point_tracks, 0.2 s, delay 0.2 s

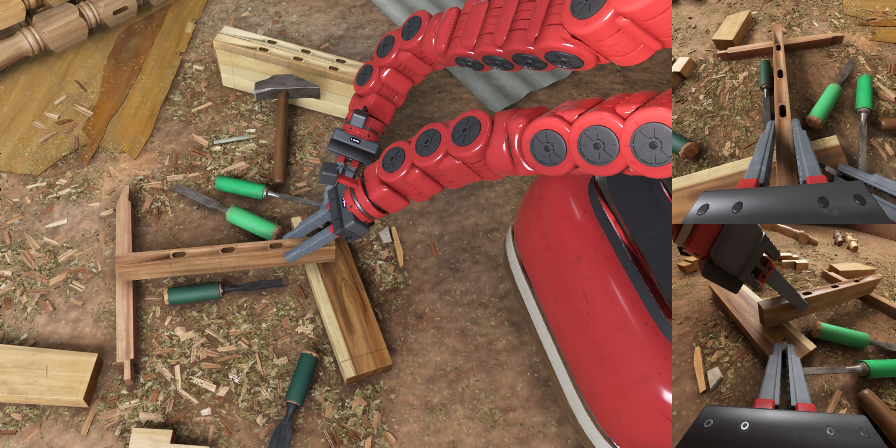R -14 -18 1112, -39 92 -4, -90 -37 23, 6. L -69 35 1043, -74 46 49, -13 -81 58, 23. Camera 937, 3 -58 -81
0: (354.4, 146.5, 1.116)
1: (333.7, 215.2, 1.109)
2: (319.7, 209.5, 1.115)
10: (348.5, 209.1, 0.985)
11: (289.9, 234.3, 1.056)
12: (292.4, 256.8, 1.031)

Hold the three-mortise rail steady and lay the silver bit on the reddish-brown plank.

0: (354.2, 146.5, 1.117)
1: (337.8, 216.9, 1.108)
2: (315.3, 207.7, 1.117)
10: (348.5, 209.3, 0.985)
11: (290.1, 236.1, 1.054)
12: (292.2, 255.4, 1.033)
